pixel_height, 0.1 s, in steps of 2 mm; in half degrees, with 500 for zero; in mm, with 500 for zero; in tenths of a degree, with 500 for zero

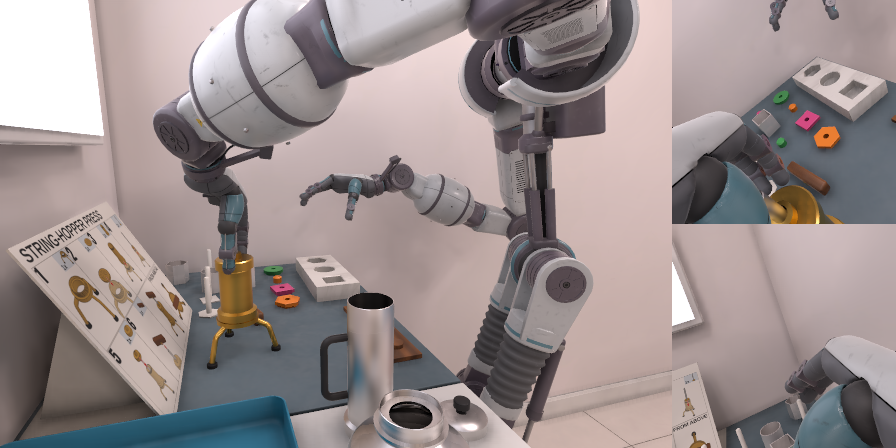R -27 161 1108, -50 52 -69, -87 -30 40, 119, tips 21 -14 152, 30 130 154, 6 130 155. L -186 188 699, 1 100 -1, 10 -1 -99, 75, tips 21 -9 153, 30 -105 155, 5 -105 155. Base. Camera 1192, 0 19 98, 100 1 0

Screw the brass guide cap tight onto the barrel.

R326205515500500500500t500500500i500500500m500500500 L232255501501462501499t500500500m500500500
